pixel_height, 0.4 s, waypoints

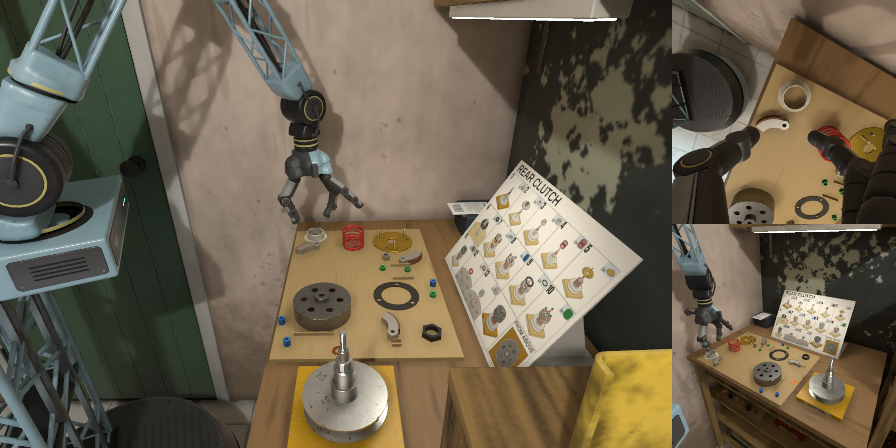R -81 461 963, 1 100 0, 93 -1 36, 65, tips 0 -45 176, 30 125 157, 0 43 178, -30 125 157. Camera 570, -2 46 89, 100 4 0

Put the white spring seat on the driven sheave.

R311217072501502500501t500500500i500500500m500500500r500500500
